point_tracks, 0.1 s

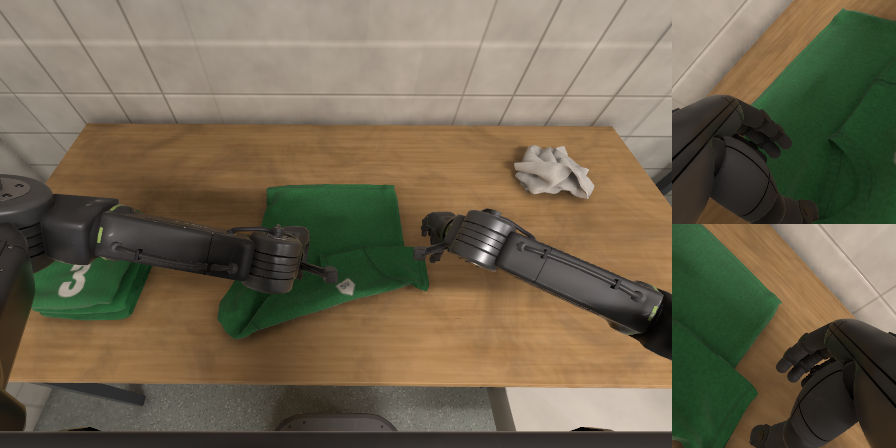R 190 42 653, 1 56 83, -3 -83 56, 48, tips 12 9 104, 18 69 105, 4 69 105, -11 70 102, -23 71 92. L -67 70 622, 0 57 82, -6 82 -57, 47, tips 12 -9 104, 18 -69 106, 4 -69 105, -11 -70 102, -23 -72 92. Base. Head 0 55. Camera 1474, 0 -57 -82
0: (445.5, 208.3, 0.554)
1: (432.3, 258.9, 0.634)
2: (425.9, 229.9, 0.672)
3: (0.012, 0.009, 0.104)
4: (0.018, 0.069, 0.105)
5: (0.004, 0.069, 0.105)
6: (-0.011, 0.070, 0.102)
7: (-0.023, 0.071, 0.092)
10: (294.1, 224.2, 0.524)
11: (298.3, 275.4, 0.603)
12: (302.4, 244.5, 0.642)
13: (0.012, -0.009, 0.104)
14: (0.018, -0.069, 0.106)
15: (0.004, -0.069, 0.105)
16: (-0.011, -0.070, 0.102)
17: (-0.023, -0.072, 0.092)
base: (0.000, 0.000, 0.000)
head: (0.000, 0.960)

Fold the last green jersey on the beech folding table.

0: (443.9, 206.7, 0.558)
1: (430.7, 257.7, 0.637)
2: (425.1, 229.1, 0.675)
5: (0.003, 0.069, 0.105)
10: (311.1, 214.6, 0.546)
11: (313.7, 265.4, 0.625)
12: (315.4, 236.0, 0.663)
16: (-0.011, -0.069, 0.102)
17: (-0.023, -0.071, 0.092)
